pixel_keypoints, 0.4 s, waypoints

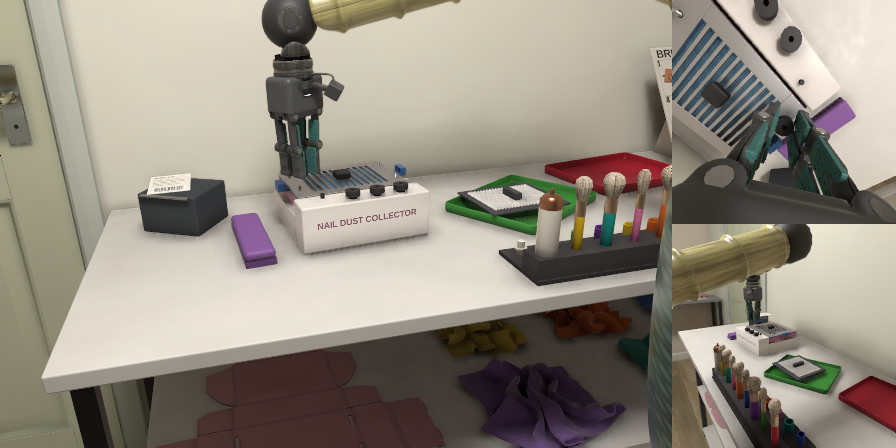R -61 -101 965, 5 93 37, -66 31 -69, 22. Base. Camera 387, -4 -93 -37

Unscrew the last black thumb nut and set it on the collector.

R463304486479410473457413501 B500500500
